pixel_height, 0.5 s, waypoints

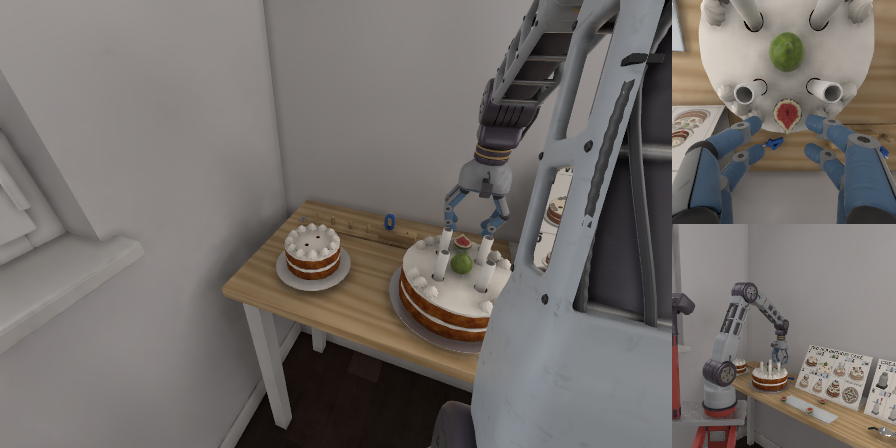R 293 360 522, 1 100 0, -93 0 36, 48, tips 18 -32 147, 18 32 146, -18 31 146, -18 -31 146. Base. Head -26 34. Camera 507, 0 57 82, 100 0 0

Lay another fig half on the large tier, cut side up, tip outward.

R553217186500564501504t500497500i500502500m500503500r500497500 B500500500
